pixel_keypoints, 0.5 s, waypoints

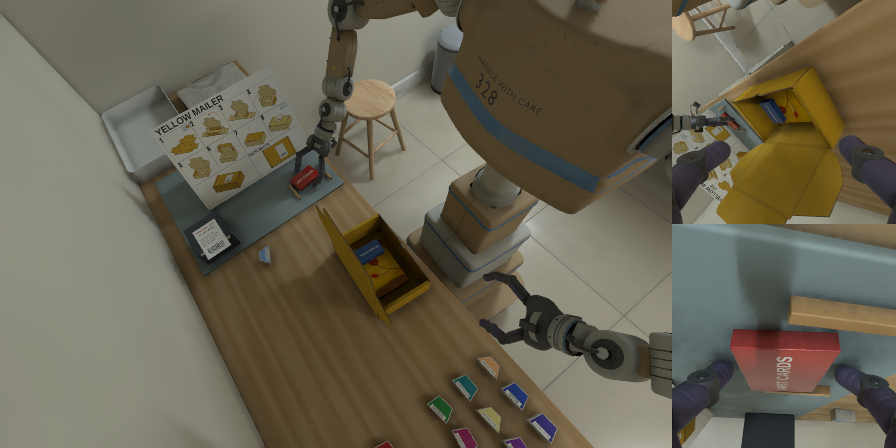R -103 -166 1162, -40 78 48, 69 60 -42, 74, tips 0 -45 146, 0 45 147. L 312 159 695, -38 -12 92, -3 99 12, 80, tips 0 49 147, 0 -48 147. Base. Camera 950, -11 -47 -88

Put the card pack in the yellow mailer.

R482380500463418497476436504t500511500i500491500 L705648500648650501652576500t500500500i500500500 B500500500
